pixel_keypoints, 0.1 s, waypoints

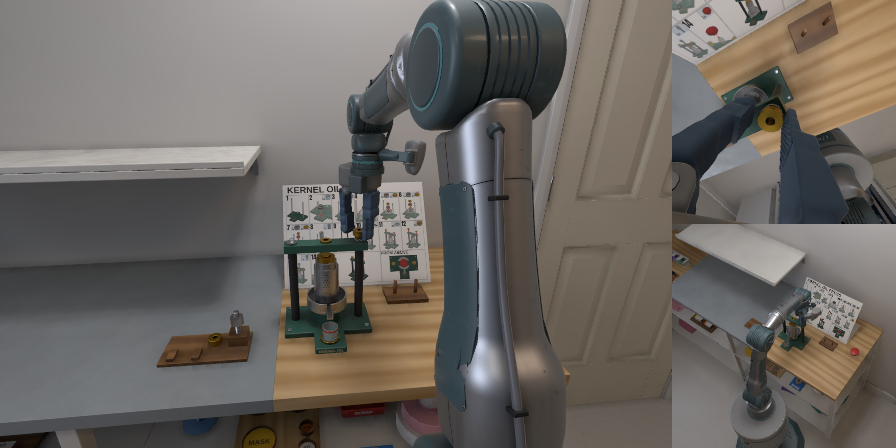R 65 20 765, 1 94 34, 80 20 -57, 37. Base. Camera 515, -1 -94 -35

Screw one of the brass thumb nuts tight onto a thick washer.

R531431508517509495543512522 B500501500
